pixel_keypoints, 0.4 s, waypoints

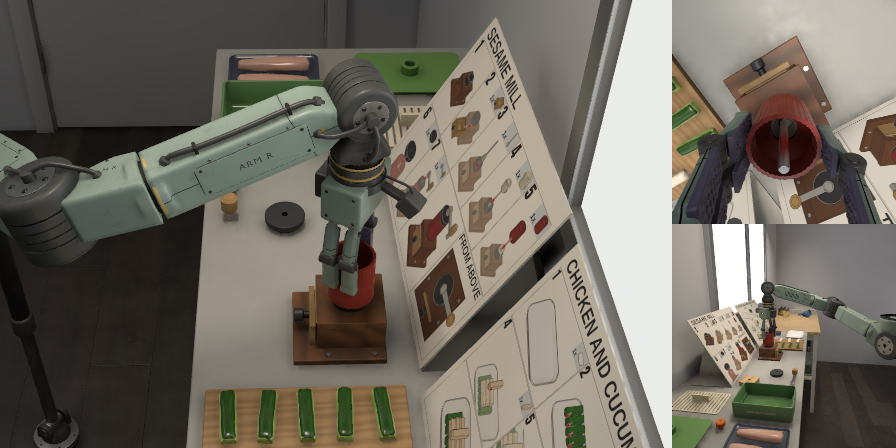R 21 46 1257, -2 74 67, 46 -59 67, 58. Base. Camera 1006, 2 -74 -67

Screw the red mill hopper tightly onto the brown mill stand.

R519445501487559518544550485 B500500500
